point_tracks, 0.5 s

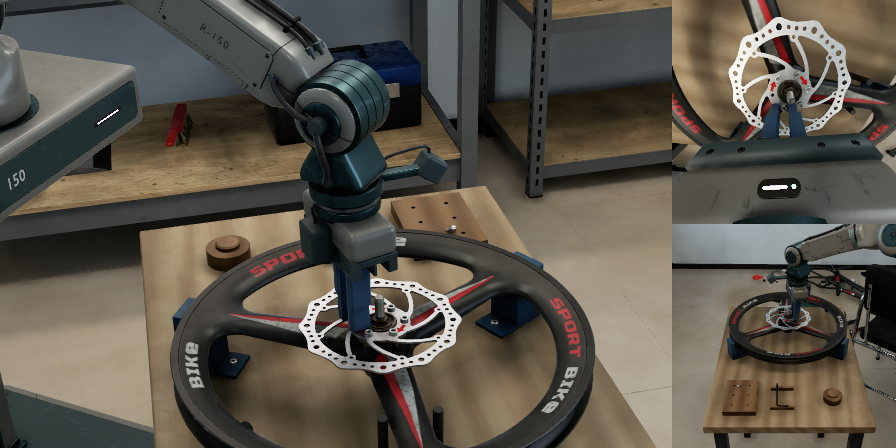R 18 88 1117, 6 86 50, 43 43 -79, 12. Camera 745, -5 -86 -50
0: (346.5, 206.6, 1.057)
1: (345.9, 303.3, 1.130)
2: (360.1, 319.4, 1.104)

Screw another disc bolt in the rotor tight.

0: (346.9, 206.5, 1.057)
1: (344.5, 303.7, 1.129)
2: (361.7, 318.7, 1.105)
